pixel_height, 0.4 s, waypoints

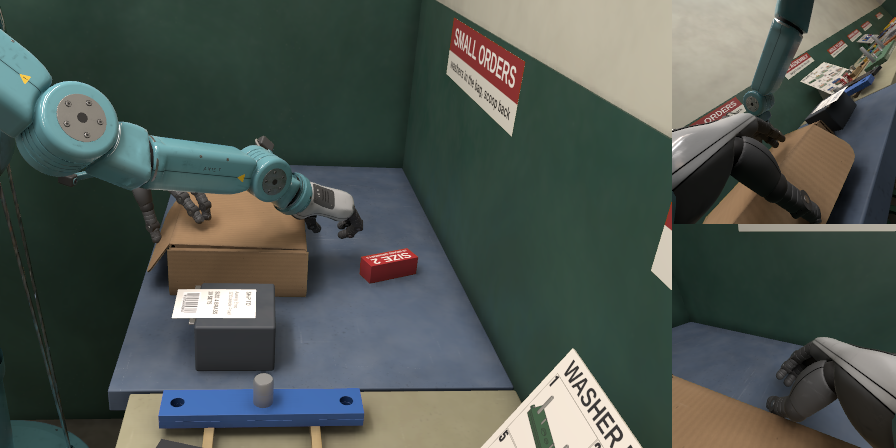R 20 499 1048, 0 80 60, 100 -4 5, 27, tips 15 27 124, 21 69 125, 4 69 125. L -223 484 992, 49 82 -28, -72 57 40, 96, tips 18 11 124, 21 -100 125, 4 -101 125. Base. Camera 561, 3 42 90, 100 -7 0

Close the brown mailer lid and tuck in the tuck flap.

R327227061500500500506t499494501i501499499m500500500 L181225075500500499485t491488502i500499500m500500499 B500500500
